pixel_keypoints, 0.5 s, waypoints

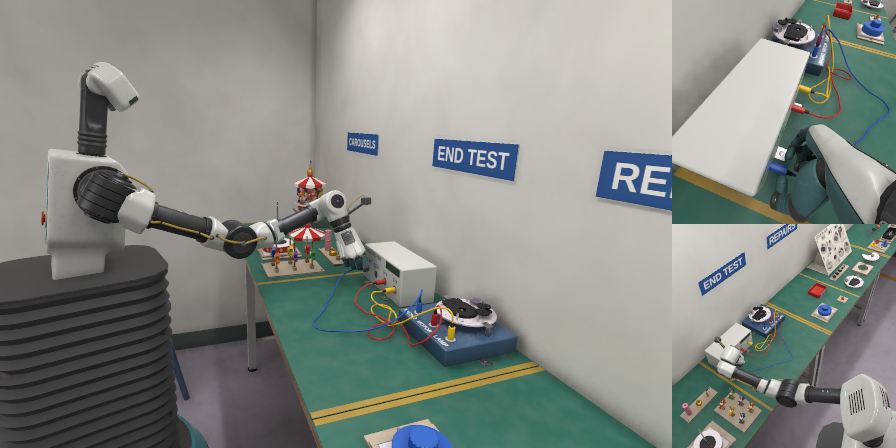R 83 133 1244, 26 74 62, 29 56 -78, 13, tips 17 27 106, 17 67 107, 7 44 68, -10 40 60, -22 40 55. Base. Camera 1281, 3 -97 -25

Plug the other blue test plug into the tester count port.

R511493474511533480522548461t498480514i498521515m499499505r500500504l501499505 B500500500
